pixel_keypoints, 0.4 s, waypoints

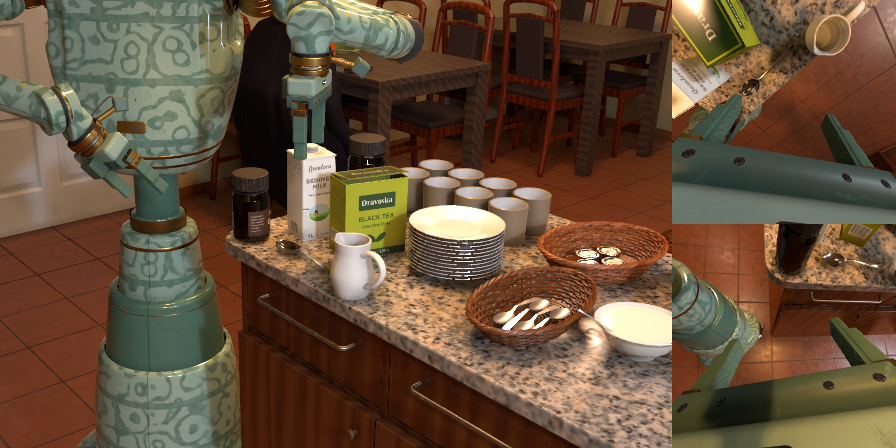R -352 -65 1558, 57 61 55, 71 -4 -70, 104. L -45 -137 1455, -2 93 36, -25 34 -91, 96. Camera 1533, 2 -93 -36

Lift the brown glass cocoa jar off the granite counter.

R284422525328457528353464519 L452253490422367506482353475
